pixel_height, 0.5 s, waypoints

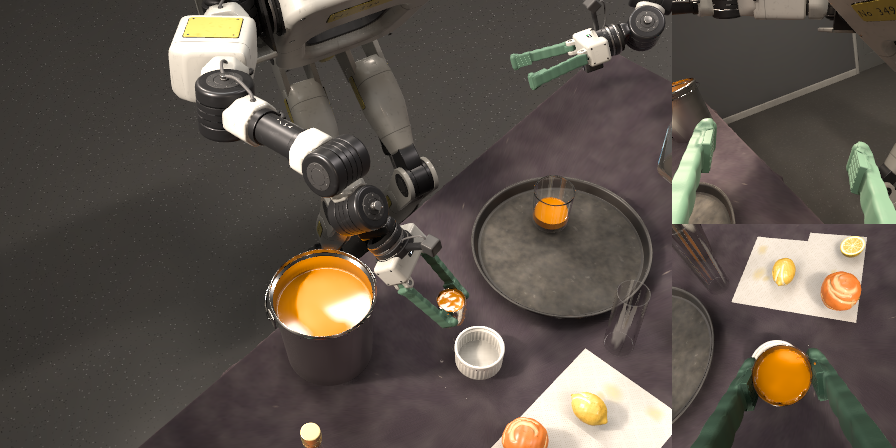R 102 1398 932, 60 76 -25, -40 1 -92, 42. L 290 1381 1484, -96 19 -22, -12 43 89, 124. Camera 1585, -5 78 63, 100 7 0

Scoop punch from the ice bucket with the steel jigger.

R472333106499477499494 L524070204500500500500
